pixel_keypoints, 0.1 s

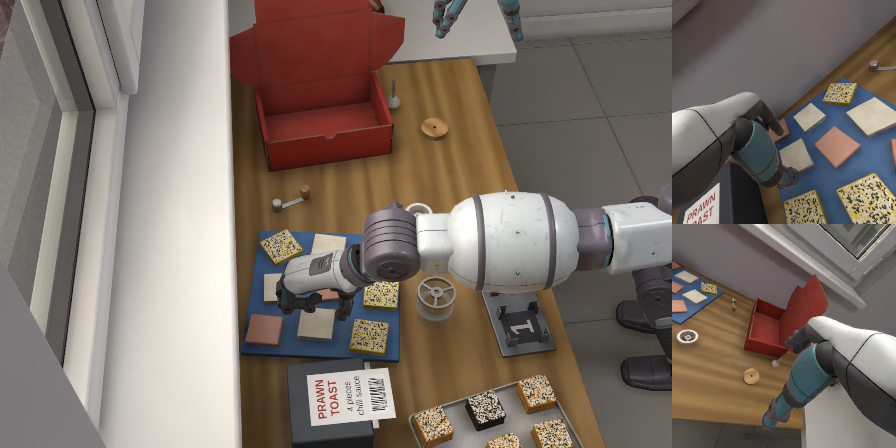R 271 -367 1509, 1 64 77, -99 -10 10, 119, tips 21 -14 152, 30 130 154, 6 130 155. L -37 142 1330, -2 63 77, 99 10 -6, 45, tips 22 -13 153, 21 -103 155, 8 -54 93. Base. Camera 1182, -1 -64 -77

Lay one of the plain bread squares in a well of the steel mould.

L479565504499631503458625504i500500500m500500500
